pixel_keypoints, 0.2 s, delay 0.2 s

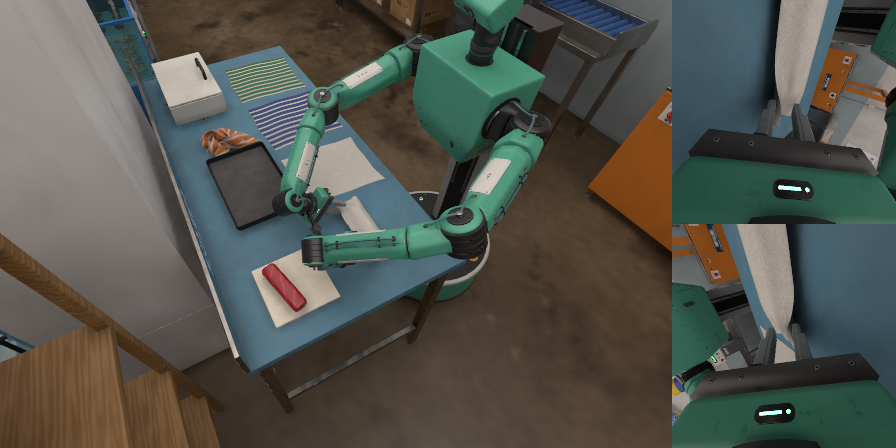R 11 -55 1195, 73 3 69, -50 71 50, 24. L 96 75 1096, 72 2 69, 50 -70 -51, 24. Base. Camera 967, -1 -60 -80

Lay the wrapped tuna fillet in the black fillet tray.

R473470496505465497496484500 L501537496534528497524546500 B500500500
